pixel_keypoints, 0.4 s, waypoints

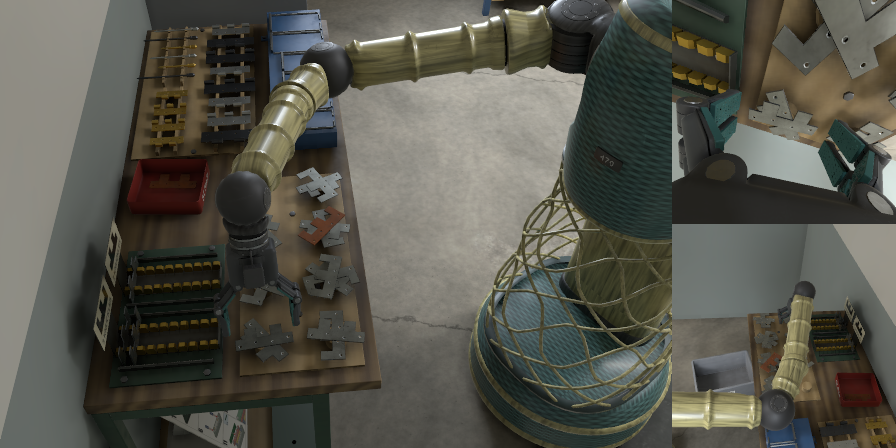R -130 169 1176, 8 91 41, 98 -13 12, 105. Camera 1038, -1 -67 -74

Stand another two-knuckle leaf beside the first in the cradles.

R418568521391667520462650519
